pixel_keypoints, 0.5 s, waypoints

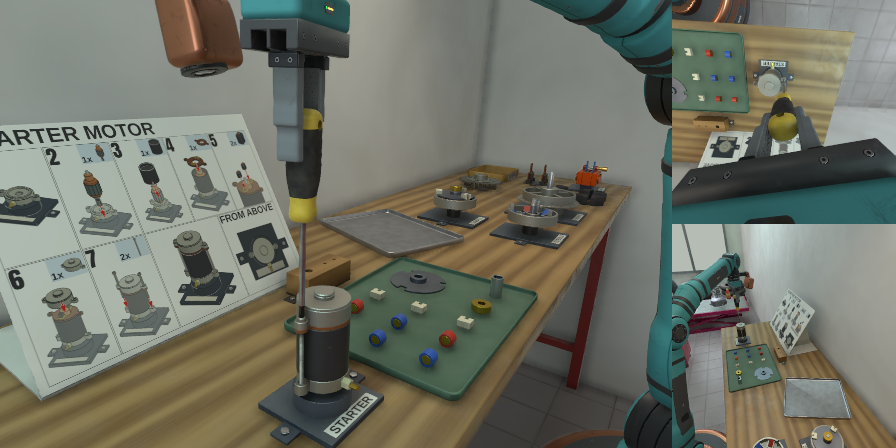R -31 -69 403, -3 96 29, -35 26 -90, 30. Camera 339, 3 -96 -29

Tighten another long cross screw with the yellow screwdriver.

R464156504483379483444385526
